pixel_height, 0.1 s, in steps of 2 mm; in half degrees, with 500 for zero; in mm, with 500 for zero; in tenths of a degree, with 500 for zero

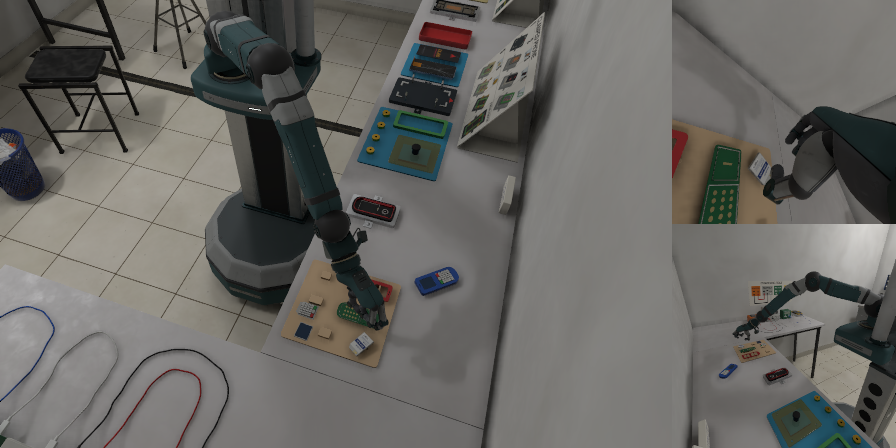R 78 1003 483, -2 96 -29, 62 -21 -76, 23, tips 17 20 107, 16 73 108, 6 43 74. Base. Camera 1863, 1 80 60, 100 -1 0

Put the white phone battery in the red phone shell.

R364323430499500500501t500500500i500500500m500500500 B500500500
